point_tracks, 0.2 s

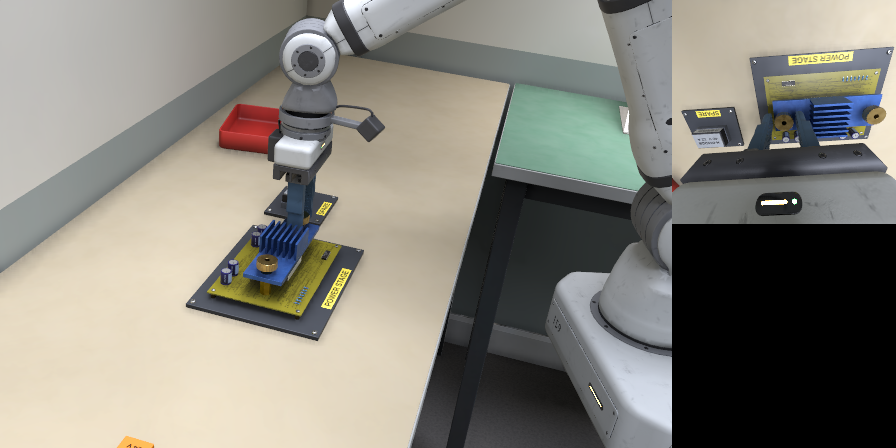R -49 -12 1006, -8 88 47, -26 44 -86, 33. Base. Camera 540, 9 -87 -48
0: (304.5, 131.4, 0.950)
1: (304.7, 206.3, 1.029)
2: (293.0, 223.0, 0.984)
base: (0.000, 0.000, 0.000)

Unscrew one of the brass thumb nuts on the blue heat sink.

0: (304.8, 131.7, 0.949)
1: (310.5, 207.9, 1.026)
2: (287.3, 221.4, 0.987)
